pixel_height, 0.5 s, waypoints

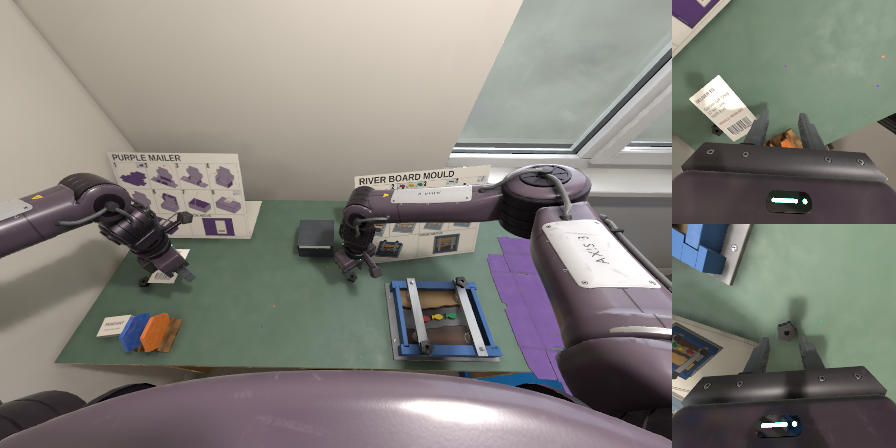R 55 643 314, 0 100 0, -83 0 -56, 42. L -409 559 270, 0 100 0, 78 0 -63, 42. Base. Head 0 52. Camera 693, 0 79 61, 100 0 0

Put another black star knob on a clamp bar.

R351275022500501499500 L184270133 B500499500
